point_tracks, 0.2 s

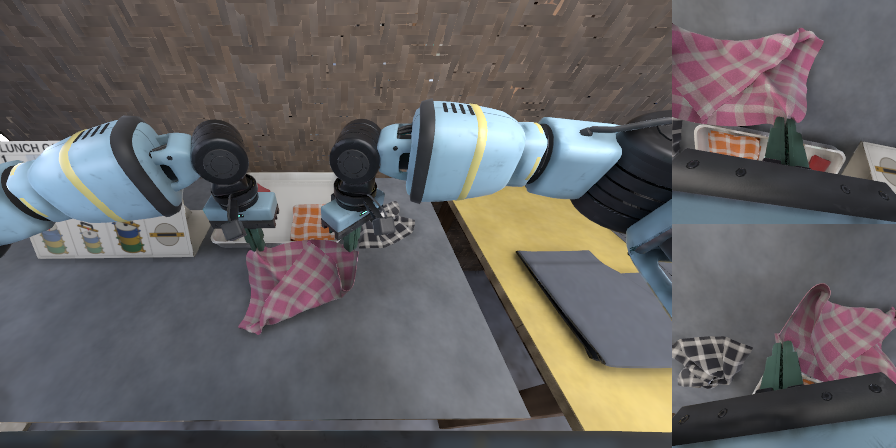R 30 42 468, 0 69 72, -76 47 -45, 1. L -163 43 467, 0 69 72, -100 1 0, 2. Base. Head 0 46. Camera 1307, 0 -70 -72
0: (353.1, 198.6, 0.382)
1: (353.2, 240.4, 0.473)
2: (345.8, 245.5, 0.463)
10: (238.8, 199.2, 0.381)
11: (251.5, 243.5, 0.467)
12: (262.0, 243.4, 0.467)
base: (0.000, 0.000, 0.000)
head: (0.001, 0.799)

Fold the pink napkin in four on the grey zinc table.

0: (359.3, 190.7, 0.366)
1: (358.2, 236.1, 0.456)
2: (350.5, 240.5, 0.448)
10: (237.6, 190.6, 0.364)
11: (251.5, 238.3, 0.451)
12: (261.4, 238.2, 0.451)
